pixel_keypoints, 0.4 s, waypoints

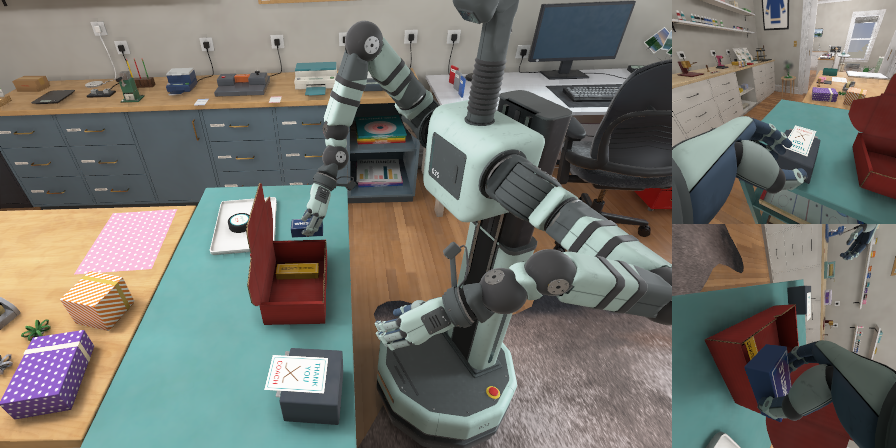R -78 6 1100, -52 69 51, 3 61 -79, 40, tips 13 11 105, 20 64 105, 6 63 105, -8 35 48. L 96 171 726, -48 21 85, 74 -43 52, 32, tips 12 -17 105, 18 -61 105, 3 -62 105, -10 -62 102. Base. Camera 788, -4 -80 -60

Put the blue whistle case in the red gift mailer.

R480510410457549412455567420t501515498i499494499m500492498r500500500 L598639500562629500542653500t500500500i500500501m500500500r500500500 B500500500
